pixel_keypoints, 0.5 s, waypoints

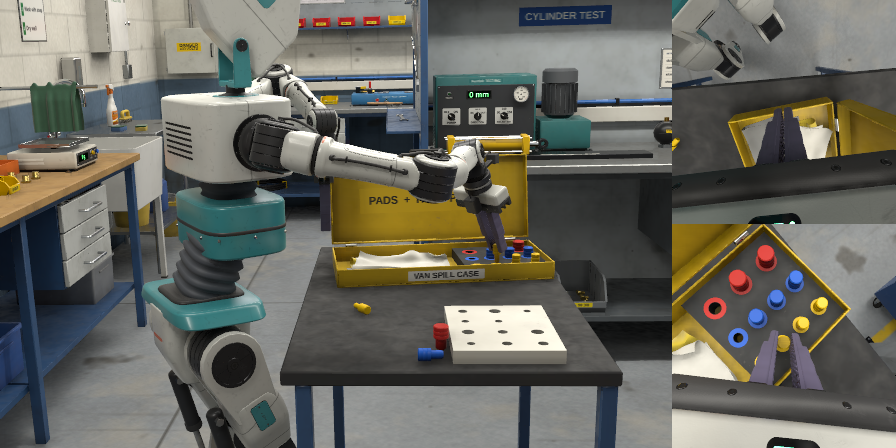R 389 51 1968, 35 82 46, 64 15 -75, 18. L -25 4 2017, 3 98 22, 1 -22 98, 3. Base. Camera 576, -3 -97 -22

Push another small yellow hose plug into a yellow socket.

R646480502656539498662541505 L488430500489499502489503498 B500500500
